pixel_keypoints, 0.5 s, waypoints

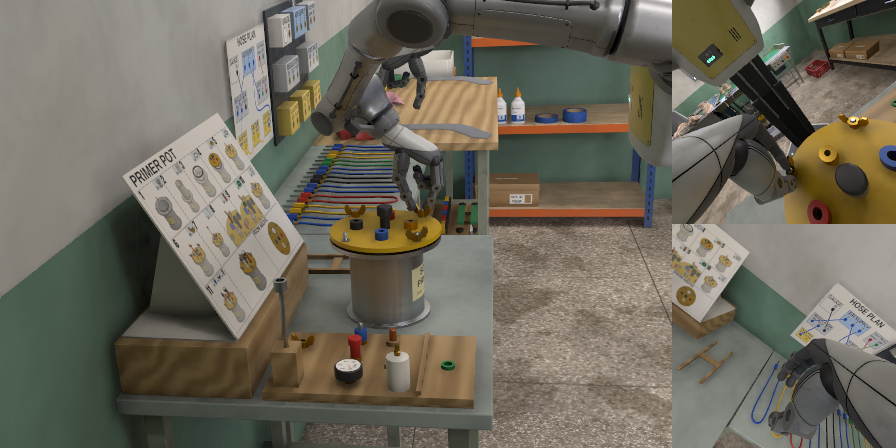R 146 -264 1862, 6 94 33, -99 0 17, 44, tips 14 20 134, 26 81 135, 7 81 136, -11 44 71. L 155 -38 1566, 6 94 34, -97 -2 24, 3, tips 16 -36 134, 17 -62 134, 7 -47 79, -11 -44 70. Base. Camera 687, -6 -94 -34

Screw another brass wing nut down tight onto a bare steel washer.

R563236499582318499549319500t500500500i500500500m500500500r500500500 L580373500578467499587468500t500496500i500502501m500500497r500500497 B500500500
